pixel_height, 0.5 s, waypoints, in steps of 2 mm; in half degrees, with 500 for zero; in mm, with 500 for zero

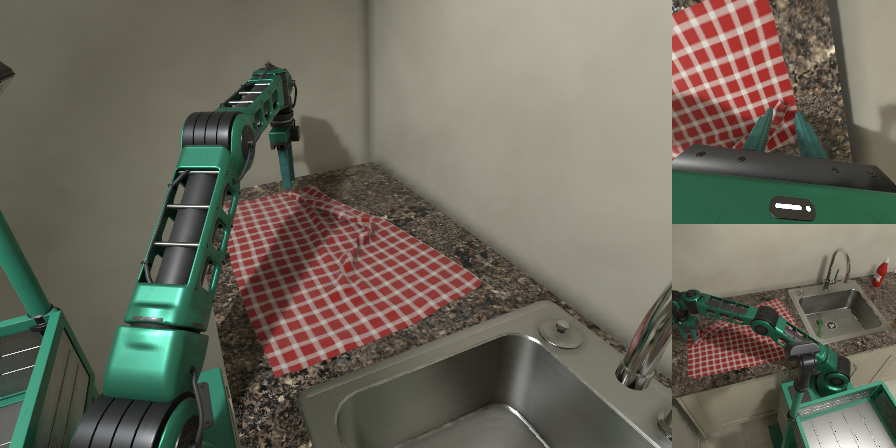R -162 481 1072, 0 100 1, 8 -1 100, 41. Camera 1444, -3 51 86, 100 5 0

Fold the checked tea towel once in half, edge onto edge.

R288183475500466501495
